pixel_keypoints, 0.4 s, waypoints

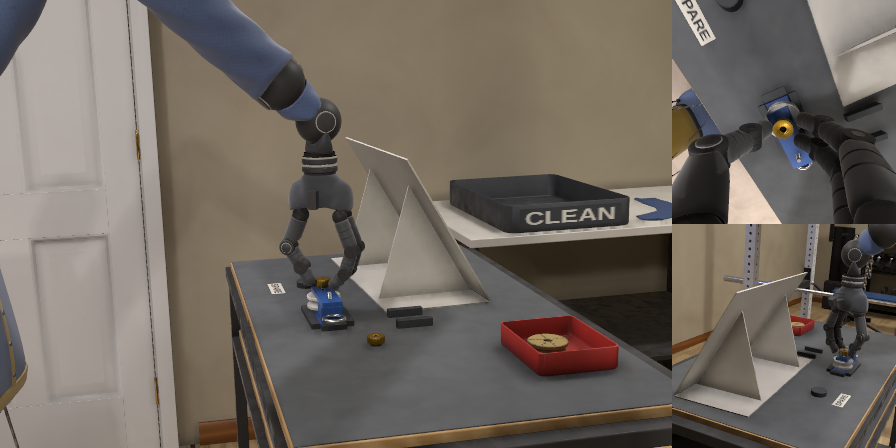R -22 87 1494, 3 98 19, 96 3 -27, 29, tips 0 -27 177, 15 25 178, -15 24 178. Camera 464, -3 -98 -20

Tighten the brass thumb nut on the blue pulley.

R484472500475573500498575501t500500500i500490500m500492500
